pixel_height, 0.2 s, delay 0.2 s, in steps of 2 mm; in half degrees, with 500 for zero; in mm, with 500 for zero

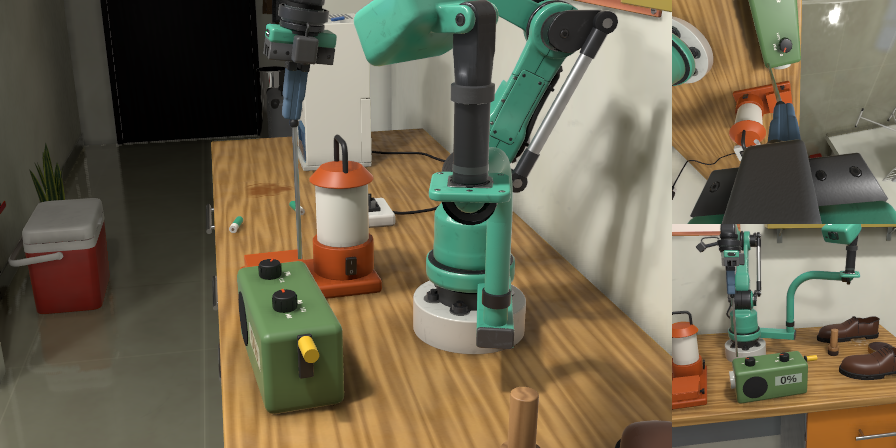R -58 207 981, -17 99 1, -95 -16 -27, 0. Camera 1366, -1 34 94, 100 3 0

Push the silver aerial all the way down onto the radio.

R294120574498500501501
